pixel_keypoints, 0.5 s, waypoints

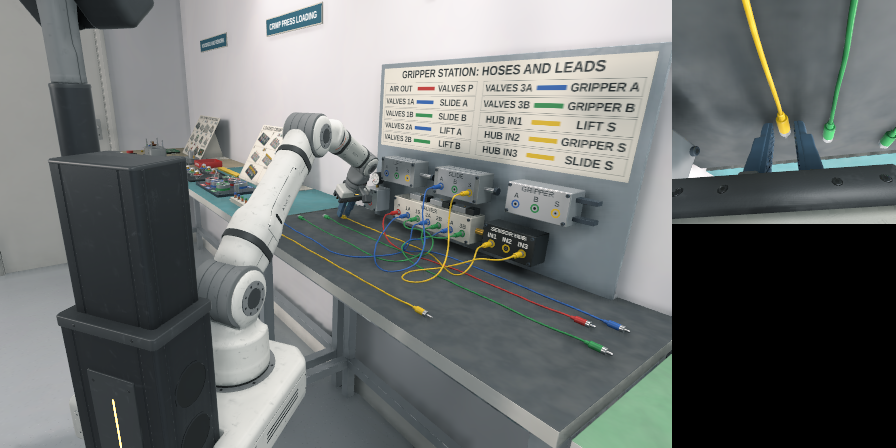R 27 -40 1432, -28 70 66, -85 13 -50, 21. Base. Camera 408, 2 -95 -30

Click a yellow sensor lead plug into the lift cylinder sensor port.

R517447502508485498504486505
